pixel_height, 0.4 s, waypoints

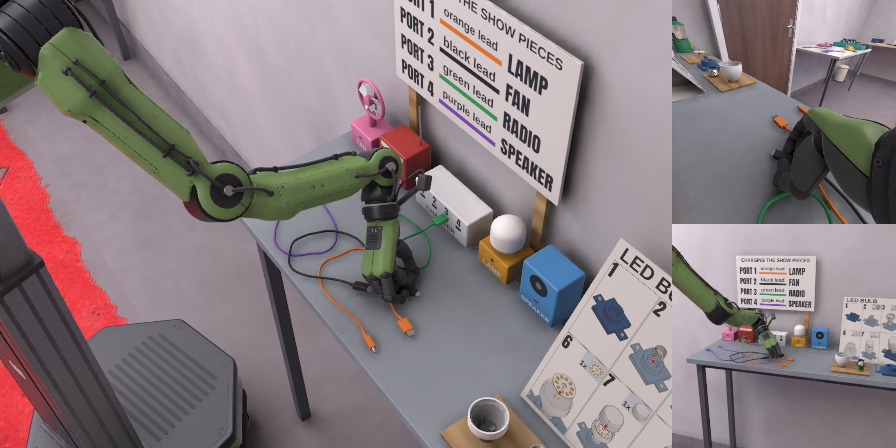R 31 1132 858, 41 88 -22, -48 1 -88, 2, tips 18 33 105, 19 57 107, 7 44 72, -10 40 64. Base. Camera 1127, -6 74 67, 100 8 0

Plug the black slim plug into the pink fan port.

R407293000500500500498t500508497i501491497m500500496r500500496 B500500500
